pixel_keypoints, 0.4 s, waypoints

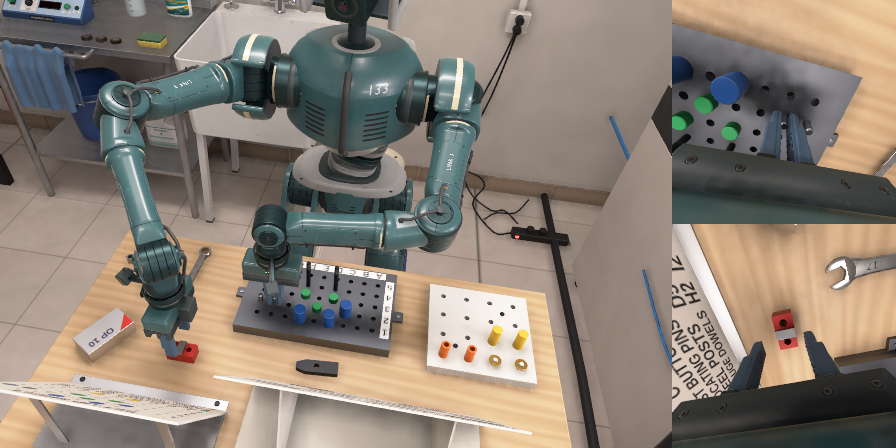R -297 212 964, -5 73 68, 16 -67 73, 49. L -128 155 1072, -5 73 68, -99 -13 7, 8. Base. Camera 874, 5 -73 -68

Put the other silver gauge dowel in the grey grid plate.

R336630536 L436552501433608500443610501
